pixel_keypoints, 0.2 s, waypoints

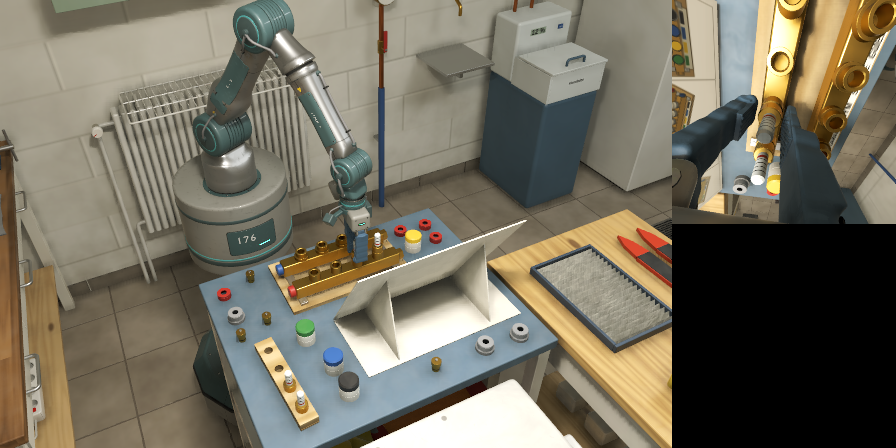R 47 64 1548, 5 78 62, -33 -57 75, 34. Base. Camera 1973, -5 -78 -63

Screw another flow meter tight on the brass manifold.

R514482497523544501508531495 B501499500
